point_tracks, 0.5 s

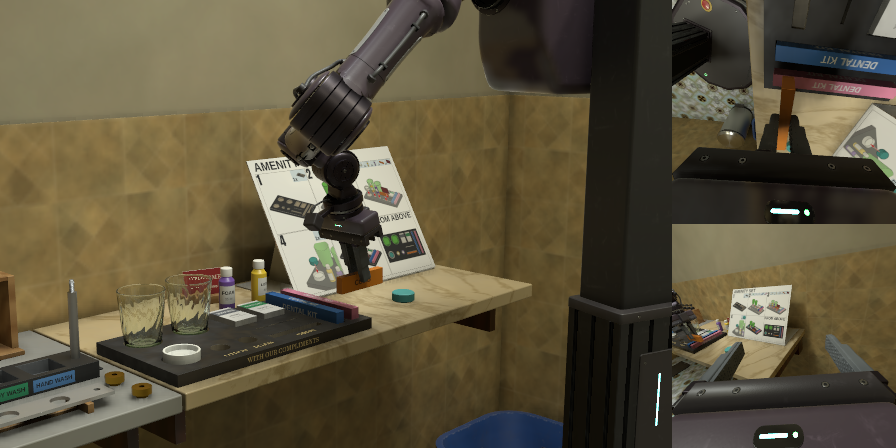R 591 -117 1989, -95 1 30, 30 -14 94, 110. L 42 88 1683, 21 90 39, -73 -13 67, 13. Base. Camera 1290, 0 -98 -18
0: (676.0, 165.7, 1.953)
1: (615.0, 170.3, 1.927)
2: (616.0, 164.9, 2.050)
10: (344.8, 211.5, 1.636)
11: (351.5, 270.6, 1.695)
12: (365.5, 273.7, 1.672)
base: (0.000, 0.000, 0.000)

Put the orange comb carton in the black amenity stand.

0: (676.0, 165.7, 1.952)
1: (614.9, 170.2, 1.927)
2: (615.9, 164.9, 2.050)
10: (292.3, 221.2, 1.555)
11: (302.0, 283.1, 1.613)
12: (314.8, 286.3, 1.591)
